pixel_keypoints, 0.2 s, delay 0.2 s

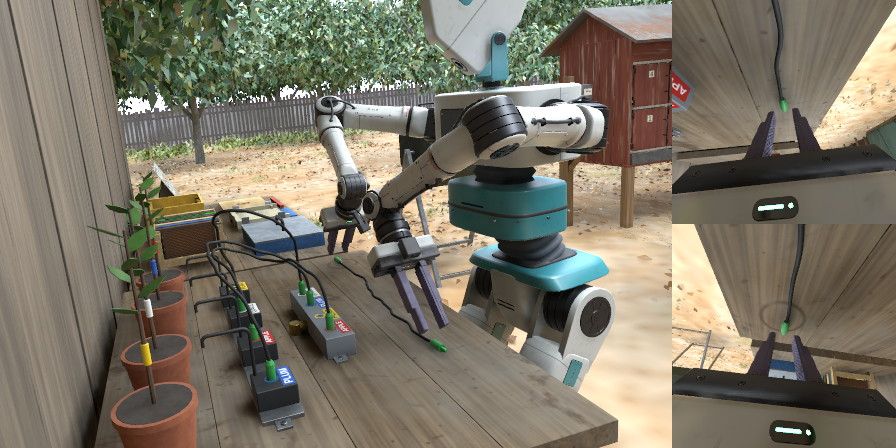R 5 69 1551, -14 62 77, -94 16 -30, 32. L 176 182 999, 33 85 -41, 91 -17 37, 32. Base. Camera 1266, -9 -97 -23

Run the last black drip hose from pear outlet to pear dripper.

R508510504510546504493551504 L571580507606662507583672507 B500500500
